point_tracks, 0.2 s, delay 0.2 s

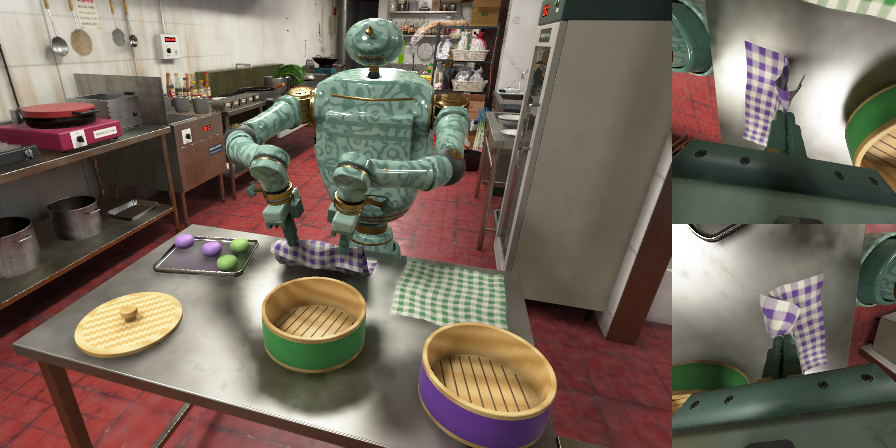R -107 41 993, 18 82 54, 29 -57 77, 2. L 19 57 963, -9 78 62, -27 58 -77, 2. Base. Camera 554, 1 -91 -42
0: (279.5, 198.2, 0.928)
1: (290.4, 242.1, 0.984)
2: (293.7, 236.7, 1.001)
10: (348.3, 206.7, 0.888)
11: (341.8, 249.6, 0.954)
12: (344.1, 243.9, 0.971)
base: (0.000, 0.000, 0.000)

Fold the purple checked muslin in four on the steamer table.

0: (288.9, 166.4, 0.957)
1: (297.5, 212.4, 1.006)
2: (301.1, 207.5, 1.026)
10: (355.6, 172.9, 0.917)
11: (348.3, 218.0, 0.978)
12: (350.3, 213.8, 0.994)
